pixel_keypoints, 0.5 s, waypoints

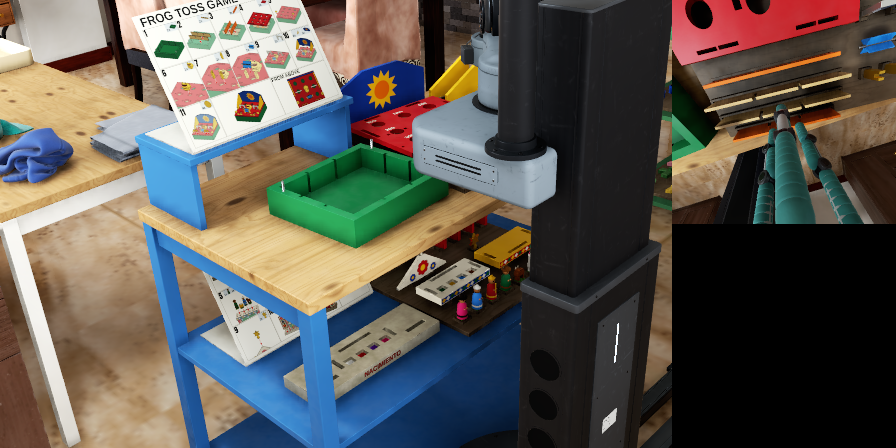R 360 -235 1907, 8 88 46, 41 -46 79, 36. Base. Camera 816, -8 -88 -46

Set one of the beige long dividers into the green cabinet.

R657310514653391514659377513 B500500500
